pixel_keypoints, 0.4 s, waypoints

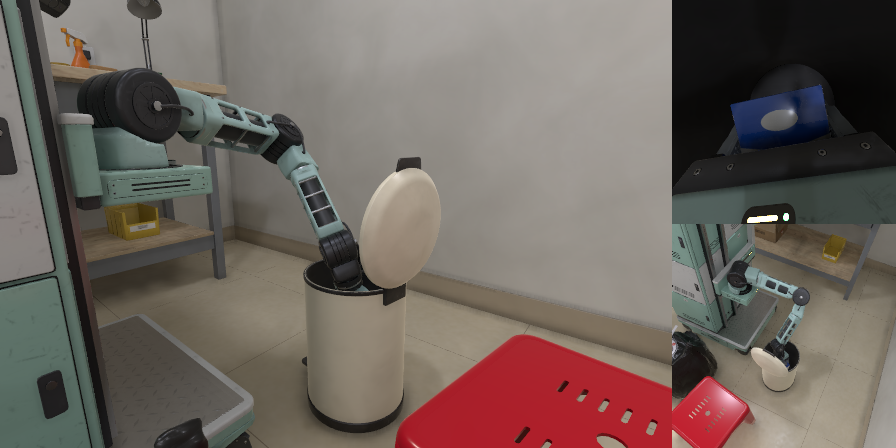R 70 258 886, 29 90 33, 39 20 -90, 82. Camera 647, -1 -97 -23

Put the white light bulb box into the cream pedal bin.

R513621514519665509535693518
